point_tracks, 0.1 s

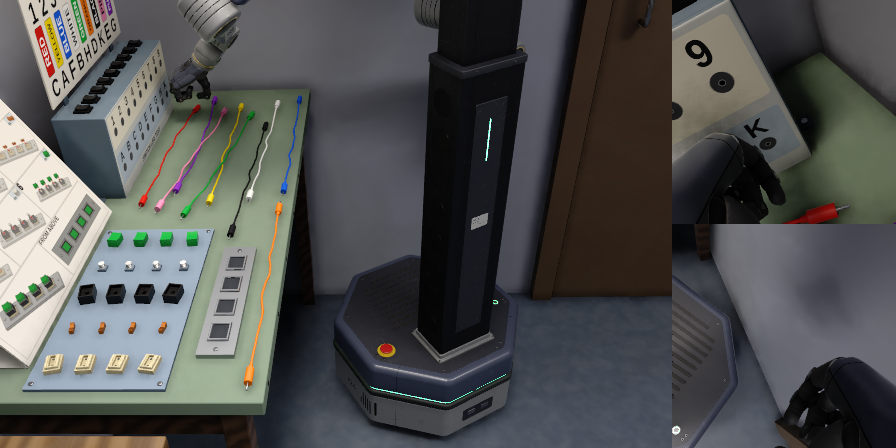R 418 -227 1723, 27 95 14, -39 -2 92, 9, tips 18 30 107, 18 65 108, 6 43 74, -10 40 66, -21 39 60. L -370 -319 1685, 5 66 75, 100 -2 -5, 8, tips 17 -28 105, 19 -60 105, 6 -43 73, -10 -40 65, -21 -39 59. Base. Camera 1531, -4 -81 -58
0: (482.1, 92.8, 1.707)
1: (496.4, 136.7, 1.710)
2: (489.6, 137.8, 1.737)
3: (0.018, 0.030, 0.107)
4: (0.018, 0.065, 0.108)
5: (0.006, 0.043, 0.074)
6: (-0.010, 0.040, 0.066)
7: (-0.021, 0.039, 0.060)
10: (181.5, 60.5, 1.594)
11: (197.6, 99.5, 1.684)
12: (186.8, 99.8, 1.685)
13: (0.017, -0.028, 0.105)
14: (0.019, -0.060, 0.105)
15: (0.006, -0.043, 0.073)
16: (-0.010, -0.040, 0.065)
17: (-0.021, -0.039, 0.059)
base: (0.000, 0.000, 0.000)

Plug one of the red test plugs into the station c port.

0: (482.0, 92.8, 1.707)
1: (496.3, 136.7, 1.710)
2: (489.5, 137.8, 1.737)
3: (0.017, 0.029, 0.106)
7: (-0.021, 0.039, 0.059)
10: (181.6, 60.8, 1.596)
11: (197.2, 99.7, 1.685)
12: (187.2, 100.0, 1.687)
13: (0.017, -0.032, 0.104)
14: (0.019, -0.059, 0.105)
15: (0.006, -0.044, 0.074)
16: (-0.011, -0.040, 0.065)
17: (-0.022, -0.039, 0.060)
